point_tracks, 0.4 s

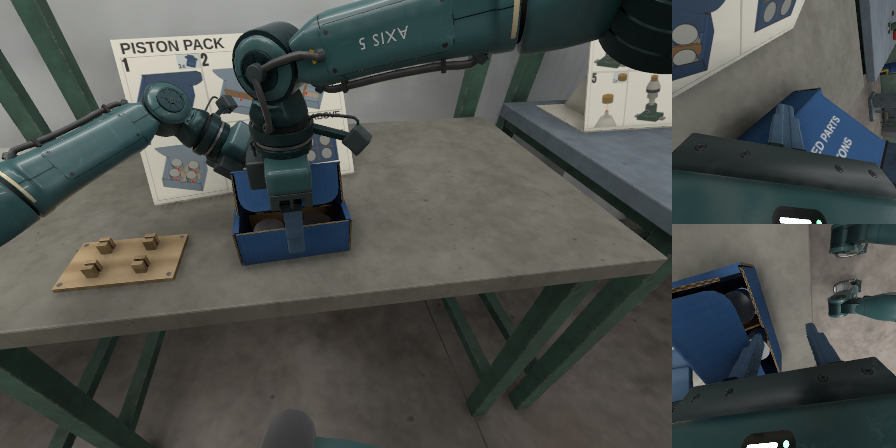R -59 5 431, 0 76 64, 20 63 -75, 58. L -99 -85 569, 72 39 57, 66 -13 -74, 0. Base. Head -7 40. Camera 1192, 0 -76 -65
0: (283.4, 146.9, 0.354)
1: (290.3, 209.7, 0.460)
2: (295.6, 245.6, 0.402)
10: (220.2, 141.8, 0.501)
11: (284.2, 175.5, 0.562)
12: (278.4, 178.0, 0.577)
base: (0.000, 0.000, 0.000)
head: (-0.127, 0.703)

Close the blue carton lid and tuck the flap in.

0: (283.3, 144.2, 0.348)
1: (290.3, 208.0, 0.455)
2: (295.6, 244.8, 0.396)
10: (220.2, 141.8, 0.501)
11: (284.6, 175.5, 0.561)
12: (278.1, 178.4, 0.577)
head: (-0.125, 0.703)
